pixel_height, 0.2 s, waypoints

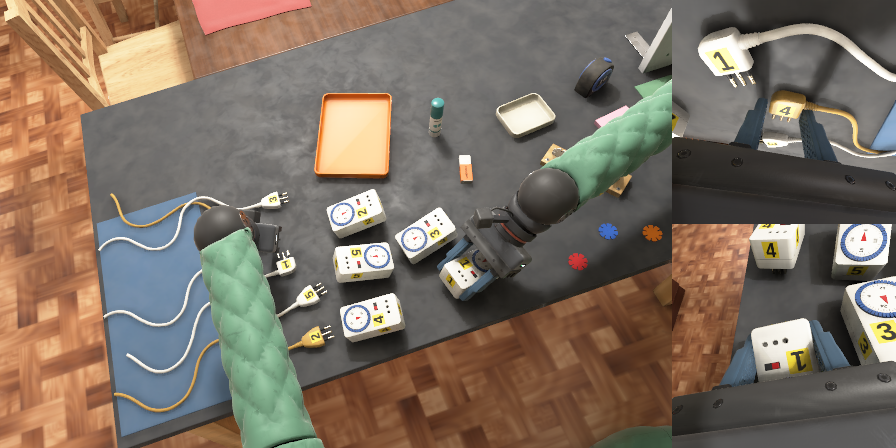R 126 891 353, -65 66 -38, -50 1 87, 55. L -227 910 460, 7 91 41, -99 0 16, 38. Camera 928, -8 88 47, 100 9 0

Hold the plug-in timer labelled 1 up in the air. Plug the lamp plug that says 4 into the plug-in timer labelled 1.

R455278037500500500487 L261237018500500500483
